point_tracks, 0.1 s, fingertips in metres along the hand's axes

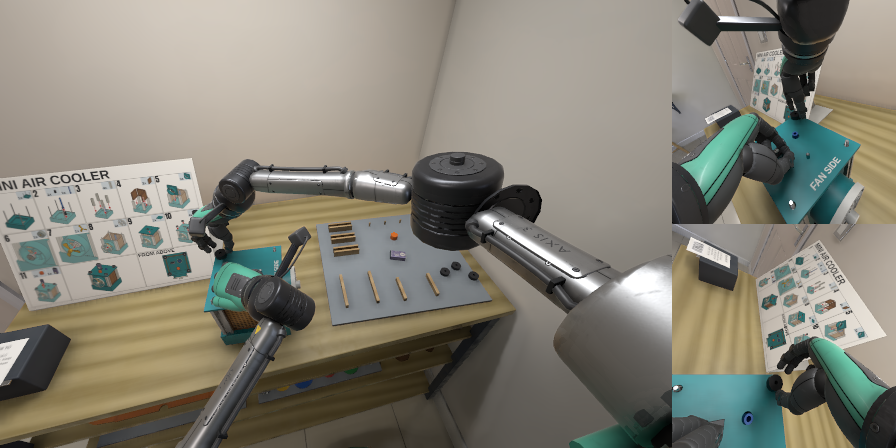R -265 55 597, -1 74 67, -94 -24 24, 29, tips 8 27 124, 24 70 125, 6 71 125, -10 40 66, -21 39 60. L -181 119 547, -10 30 95, 94 33 0, 0, tips 21 -43 120, 17 -53 122, 6 -44 66, -10 -42 59, -22 -40 53. Base. Head -14 41. Camera 616, 0 -74 -67
0: (200.1, 205.9, 0.516)
1: (226.7, 250.5, 0.591)
2: (208.7, 244.8, 0.603)
3 thumb: (0.008, 0.027, 0.124)
4 index: (0.024, 0.070, 0.125)
5 middle: (0.006, 0.071, 0.125)
6 ring: (-0.010, 0.040, 0.066)
7 little: (-0.021, 0.039, 0.060)
10: (231.6, 273.4, 0.433)
11: (251.6, 282.1, 0.547)
12: (242.5, 278.9, 0.547)
13 thumb: (0.021, -0.043, 0.120)
14 index: (0.017, -0.053, 0.122)
15 middle: (0.006, -0.044, 0.066)
16 ring: (-0.010, -0.042, 0.059)
17 little: (-0.022, -0.040, 0.053)
base: (0.000, 0.000, 0.000)
head: (-0.236, 0.719)

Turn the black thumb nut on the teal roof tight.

0: (186.4, 210.4, 0.512)
1: (216.1, 255.3, 0.585)
2: (196.0, 249.0, 0.598)
3 thumb: (0.014, 0.021, 0.125)
10: (232.7, 277.4, 0.447)
11: (252.0, 286.7, 0.560)
12: (243.1, 283.5, 0.560)
13 thumb: (0.017, -0.048, 0.119)
14 index: (0.018, -0.045, 0.119)
15 middle: (0.006, -0.044, 0.065)
16 ring: (-0.010, -0.043, 0.058)
17 little: (-0.022, -0.041, 0.052)
head: (-0.235, 0.719)
